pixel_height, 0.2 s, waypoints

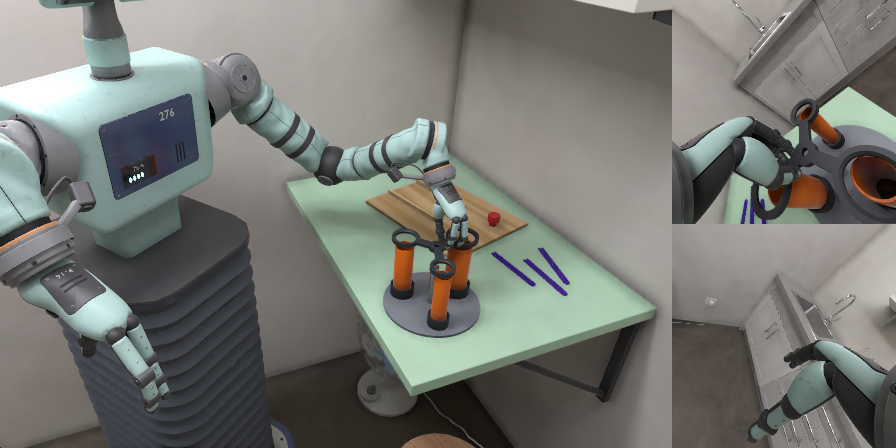R -201 363 324, 0 100 0, 84 0 -55, 81, tips 13 -10 103, 18 89 104, 3 90 105. L 212 573 833, 0 100 0, -54 0 84, 10, tips 13 -25 104, 21 -47 105, 5 -48 105. Base. Camera 721, -1 54 84, 100 1 0

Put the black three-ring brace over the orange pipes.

R120369358500500500500 L446245139498496501490t503479492i498511496m500509496 B500500499
